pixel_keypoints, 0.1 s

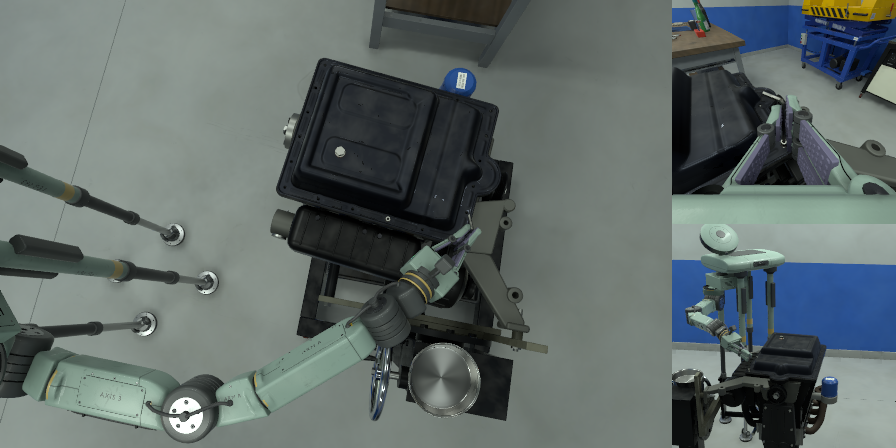R 254 22 872, 69 -58 43, 68 72 -12, 4. Camera 1885, 0 -17 -99

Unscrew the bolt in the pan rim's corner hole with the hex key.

R595579495625510495633520496
